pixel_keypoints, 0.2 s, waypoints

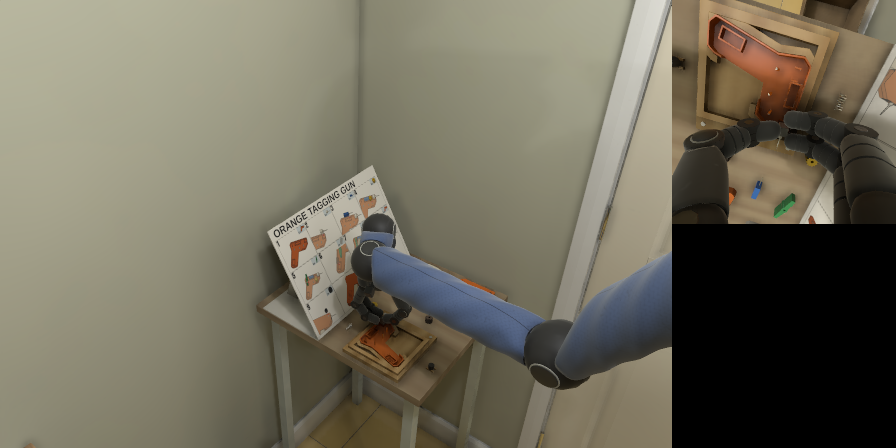R 113 239 1476, 6 86 51, -89 -18 41, 3, tips 0 -15 159, 15 9 160, -15 12 161. Base. Camera 1056, -1 -83 -56

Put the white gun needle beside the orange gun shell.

R547586496547644501542640498t500501498i500501499m500497498 B500501500
